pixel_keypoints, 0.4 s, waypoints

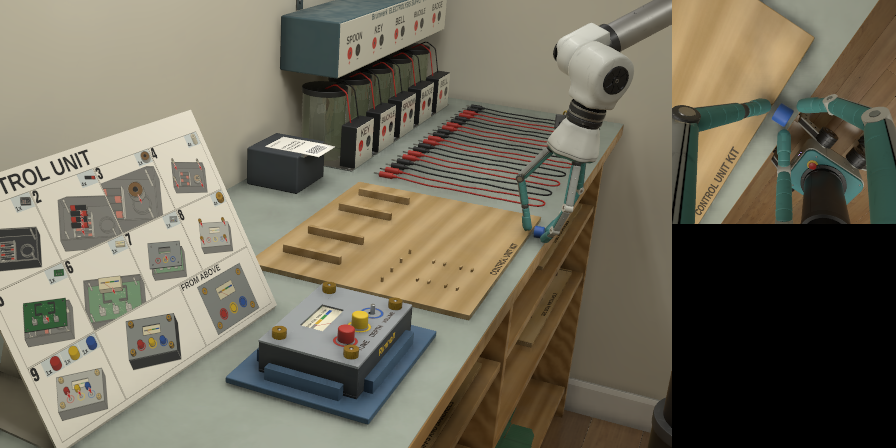R 355 10 1621, -24 87 44, 89 38 -26, 32, tips 0 -22 200, 19 11 200, -20 11 200. Base. Camera 616, 5 -93 -37

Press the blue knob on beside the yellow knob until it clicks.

R726415500696502498710511502t500509500i491495500m509495500 B500500500
